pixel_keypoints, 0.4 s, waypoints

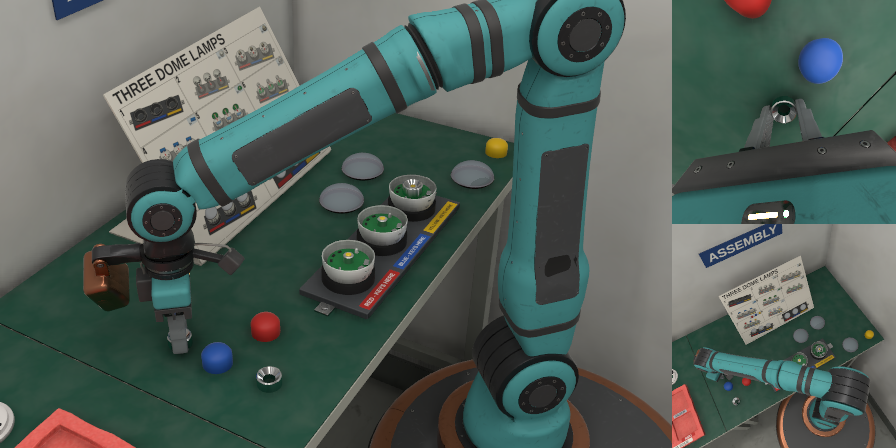R -219 155 1179, 0 82 57, 17 56 -81, 33. Camera 1612, 0 -82 -57

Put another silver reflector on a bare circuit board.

R337522483346612482347644485
